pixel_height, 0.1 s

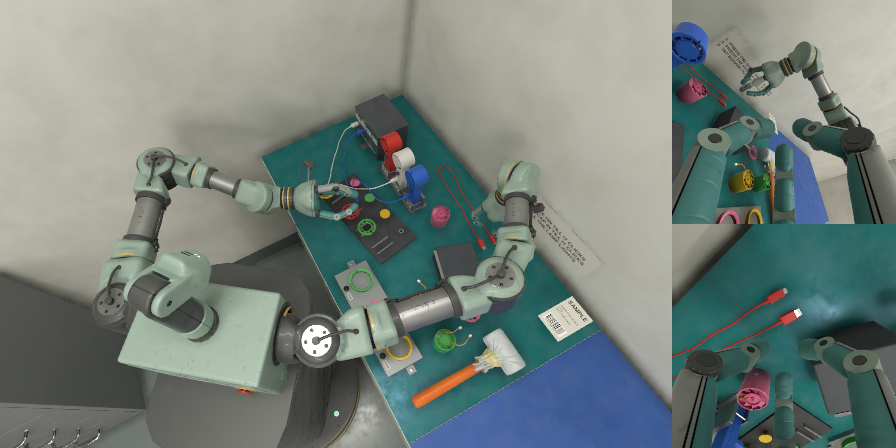R 364 992 500, 0 100 1, -65 1 -76, 31, tips 0 -23 147, 20 11 147, -21 12 147. L -25 828 506, 100 3 -3, 3 -100 5, 20, tips 0 18 146, 15 -9 146, -16 -9 147. Base. Camera 1116, -7 88 46, 100 8 0

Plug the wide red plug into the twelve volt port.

R490225120498505500499t500500500i500500500m501500500 L353198289500501500501t500501500i500500500m499499500 B500500500
